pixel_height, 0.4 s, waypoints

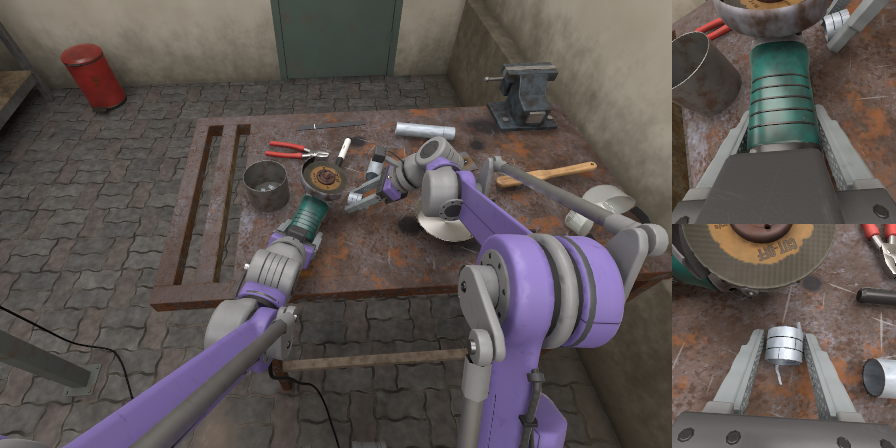R 42 648 550, -67 72 18, 28 1 96, 42. L -71 625 444, 10 61 79, 92 23 -30, 60. Camera 665, 0 80 59, 100 0 0

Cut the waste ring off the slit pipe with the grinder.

R354199022511500497460 L303222064512500530490
